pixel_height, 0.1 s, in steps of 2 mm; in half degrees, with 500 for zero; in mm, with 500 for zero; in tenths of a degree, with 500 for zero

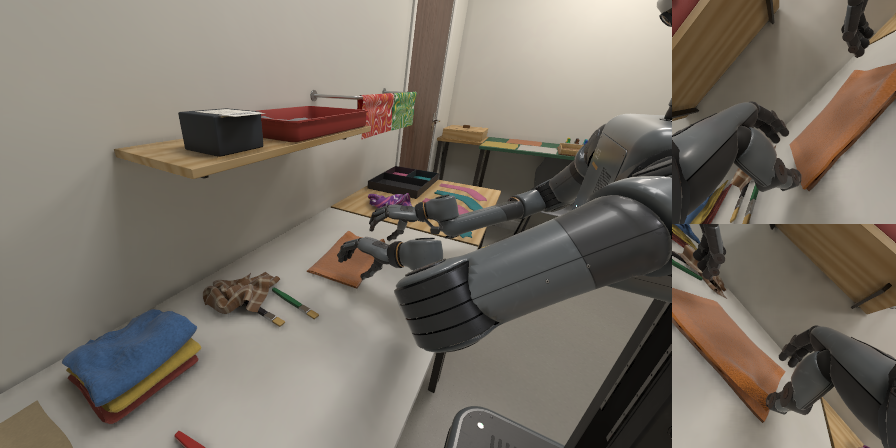R 167 470 918, -47 85 24, -85 -51 15, 54, tips 17 12 124, 27 82 125, 6 82 125, -16 83 121. L 67 471 709, -47 85 23, 64 51 -58, 54, tips 16 -12 123, 27 -82 124, 6 -82 124, -16 -82 121. Base. Camera 1317, 1 43 90, 100 -2 0

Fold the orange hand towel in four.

R383227431500500500499t500500500i500501500m500500500r500500500 L358260432500500500501t500500500i500499500m500500500r500500500 B500500500
